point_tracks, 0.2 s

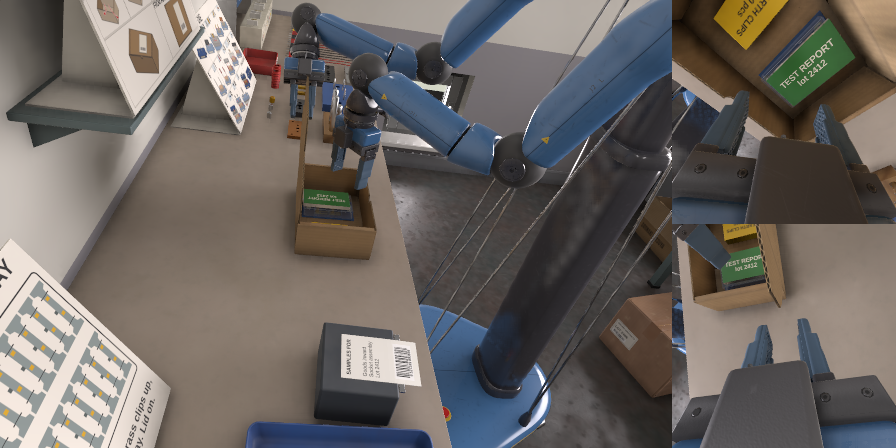R -82 -265 1109, -6 100 -1, -99 -6 -12, 30. L 28 -110 1019, -15 79 60, -62 -54 57, 72. Base. Camera 623, 15 -79 -59
0: (303.6, 61.9, 1.110)
1: (311.2, 112.7, 1.112)
2: (290.2, 111.0, 1.106)
10: (357.6, 122.6, 0.947)
11: (334.9, 162.9, 1.045)
12: (361.5, 183.3, 0.992)
base: (0.000, 0.000, 0.000)

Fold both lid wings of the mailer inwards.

0: (303.6, 62.0, 1.108)
1: (311.2, 112.9, 1.110)
2: (290.2, 111.1, 1.104)
10: (357.6, 122.9, 0.945)
11: (334.9, 163.2, 1.043)
12: (361.5, 183.7, 0.991)
base: (0.000, 0.000, -0.001)
